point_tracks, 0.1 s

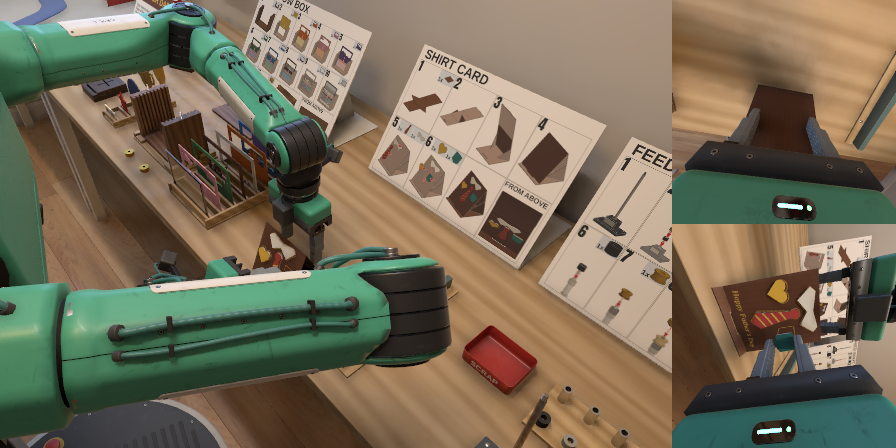R -109 98 871, 68 -13 73, 29 -86 -42, 28. L -62 35 930, -2 73 68, 67 52 -54, 70. Base. Camera 751, 1 -73 -68
0: (208.2, 298.3, 0.784)
1: (266.2, 293.3, 0.881)
2: (273.3, 269.8, 0.861)
10: (298.1, 190.5, 0.847)
11: (316.7, 256.5, 0.906)
12: (284.8, 229.4, 0.954)
base: (0.000, 0.000, 0.000)

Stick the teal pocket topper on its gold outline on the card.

0: (211.5, 298.0, 0.786)
1: (269.0, 292.2, 0.883)
2: (275.8, 269.8, 0.863)
10: (298.1, 190.5, 0.847)
11: (316.7, 256.6, 0.906)
12: (284.8, 229.4, 0.953)
